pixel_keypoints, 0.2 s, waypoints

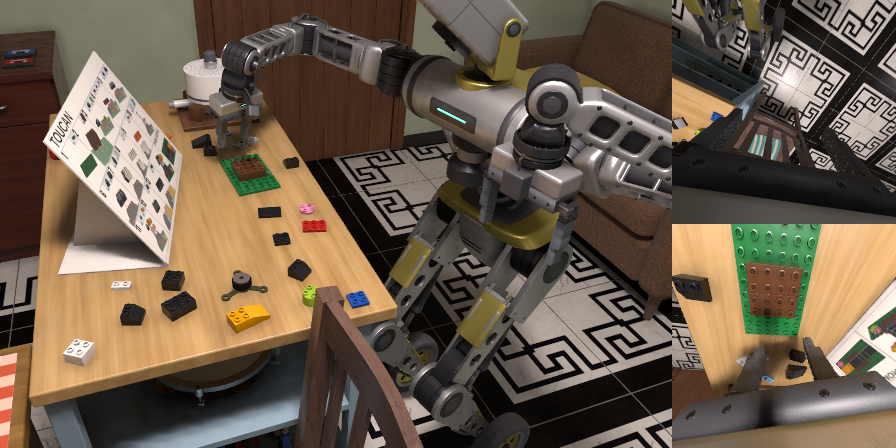R -236 -198 1346, -19 68 71, -73 38 -57, 52. L 258 14 830, -2 82 57, 58 48 -66, 110. Base. Camera 1509, 2 -82 -57

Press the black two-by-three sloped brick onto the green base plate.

R389287525395348521378366512 L699402500 B500500500
